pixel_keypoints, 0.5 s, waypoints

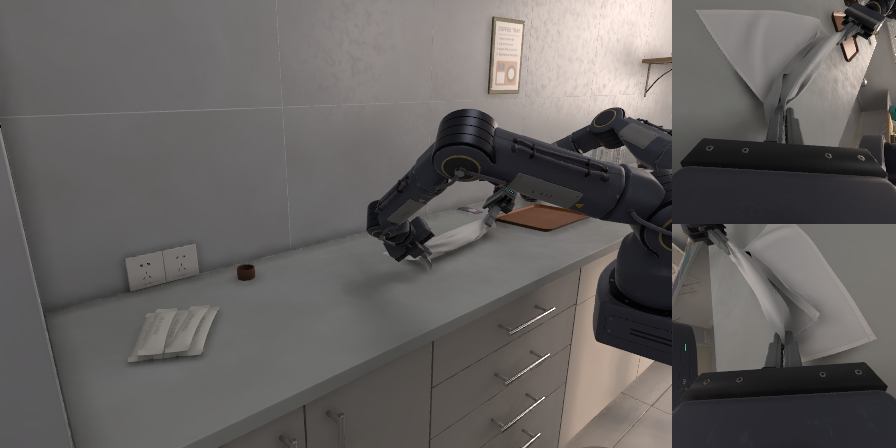R 481 -3 1387, -52 75 -39, -23 32 92, 3. L 231 73 1135, 58 38 73, 75 -60 -28, 4. Base. Camera 430, -3 -96 -27

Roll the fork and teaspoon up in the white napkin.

R665457500649495503651499492 L567516500589537505589545494 B500500500
